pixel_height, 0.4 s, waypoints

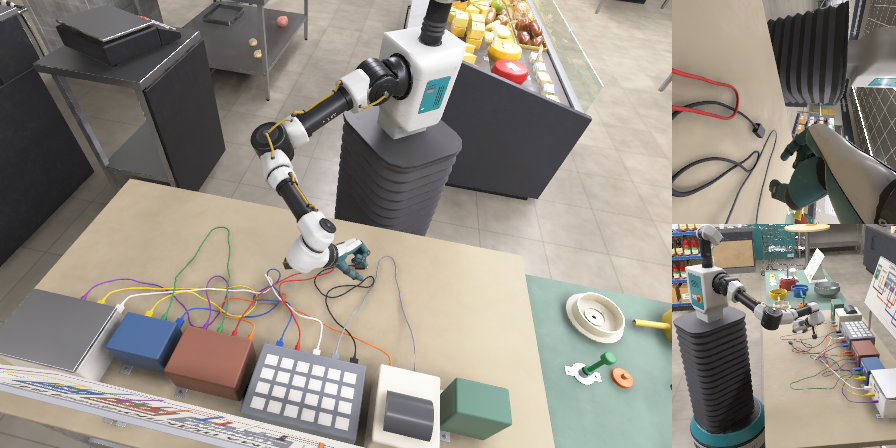R 128 836 563, 68 70 -22, 30 0 95, 18, tips 16 24 124, 15 71 126, 7 43 74, -10 40 67, -21 39 60. Base. Camera 910, 5 75 66, 100 -7 0

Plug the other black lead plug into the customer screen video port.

R355253065500465501501t500499501i500500500m500500500r500500500l500500500 B500500500
